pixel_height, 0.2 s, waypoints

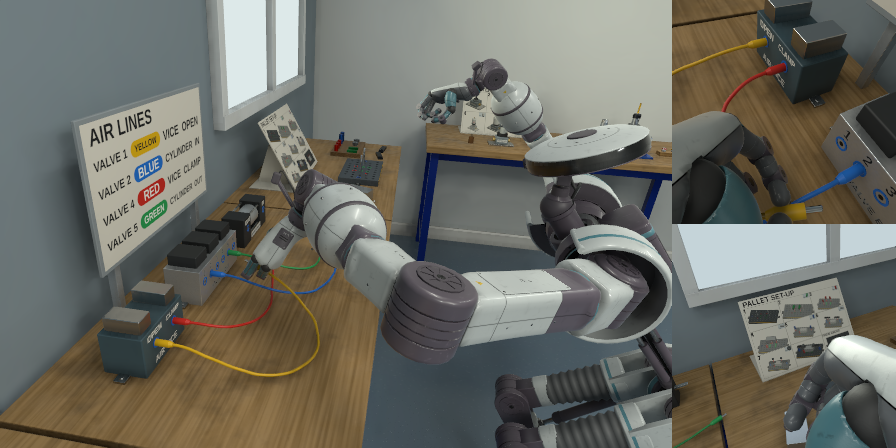R 327 326 1574, -46 79 -41, -67 -1 74, 8, tips 24 38 133, 26 78 135, 9 55 93. L -160 574 987, -35 78 51, 37 -39 84, 0, tips 25 -48 133, 31 -75 136, 9 -56 78. Base. Camera 657, 2 41 91, 100 -5 0

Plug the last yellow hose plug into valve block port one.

R427121332t500500500i500500500m499500500 L246270082501483495501t504480488i499520488m500500500 B500500500
